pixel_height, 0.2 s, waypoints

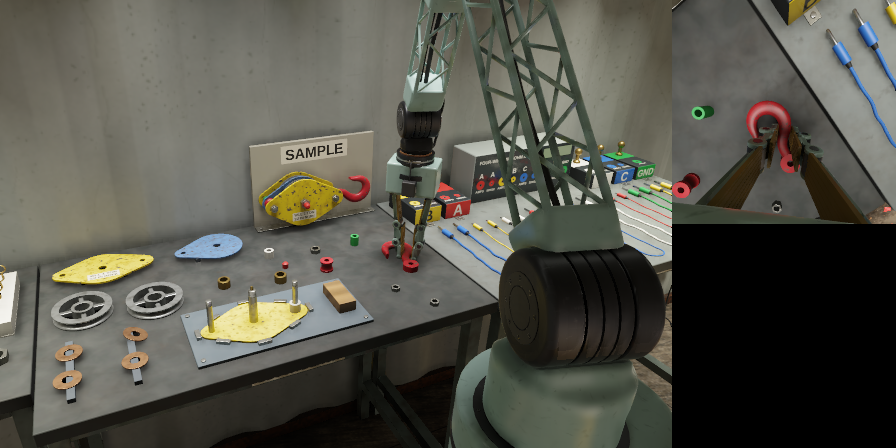R 191 669 1226, 0 100 0, 95 0 -33, 23. Camera 694, 0 44 90, 100 -1 0

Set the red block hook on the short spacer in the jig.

R407241045500501500487
